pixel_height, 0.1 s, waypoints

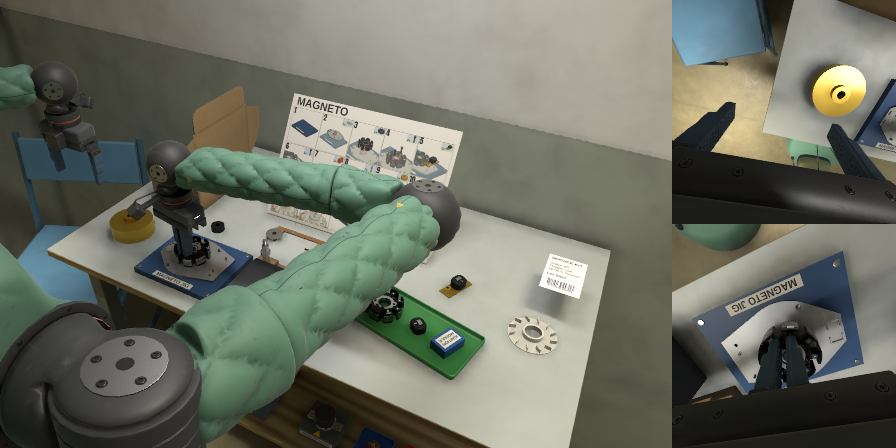R -306 760 935, 0 100 0, -80 0 60, 7. L -564 668 1090, 0 100 0, 90 0 -43, 110. Base. Camera 818, 1 59 81, 100 -2 0

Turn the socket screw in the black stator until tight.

R184247059500500500510 L079171150500500500500 B500500500
